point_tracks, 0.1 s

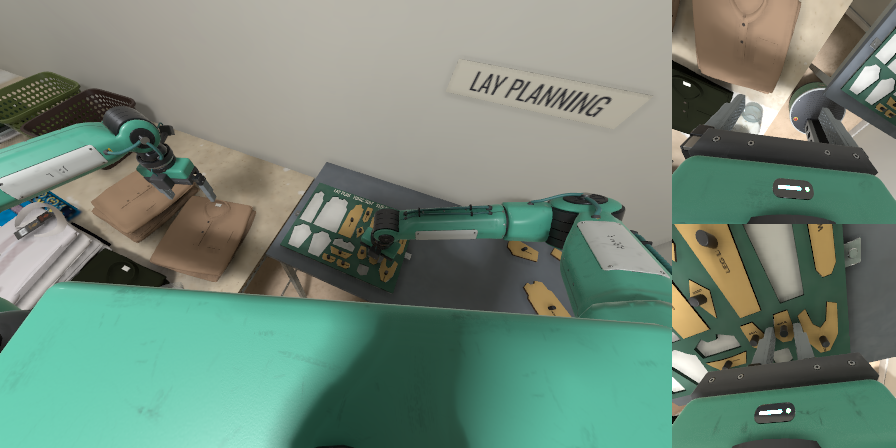R 135 110 766, 0 51 86, 83 48 -29, 28. L -406 -80 626, 0 52 86, 100 6 -4, 110. Base. Camera 745, 0 -52 -86
0: (380.4, 239.4, 0.663)
1: (368.3, 251.6, 0.773)
2: (380.6, 258.8, 0.759)
10: (161.4, 162.2, 0.524)
11: (212.6, 195.7, 0.624)
12: (167.3, 193.1, 0.629)
base: (0.000, 0.000, 0.000)

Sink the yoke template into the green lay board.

0: (383.8, 237.8, 0.645)
1: (370.9, 250.4, 0.755)
2: (383.5, 257.8, 0.742)
